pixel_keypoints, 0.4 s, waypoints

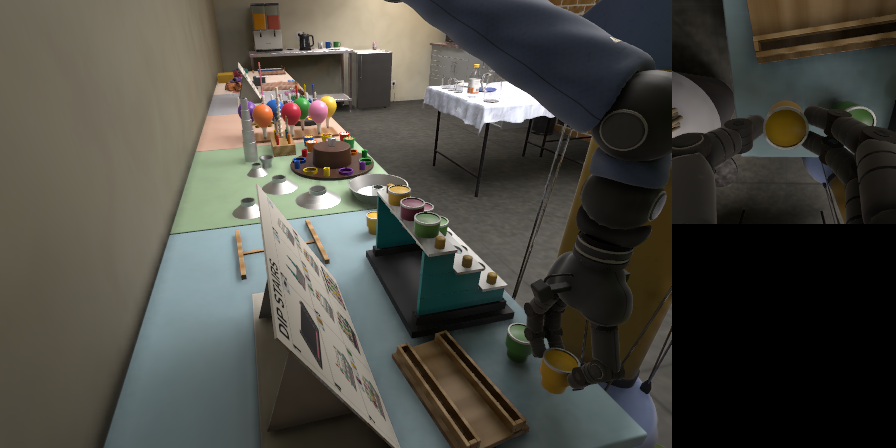R 336 201 564, 2 89 46, -17 -45 88, 39, tips 0 -31 176, 15 30 178, -15 30 178. Base. Camera 543, -3 -88 -47

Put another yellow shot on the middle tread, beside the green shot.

R730499502719620514699592493t500507498i500496499m500495499 B500500500
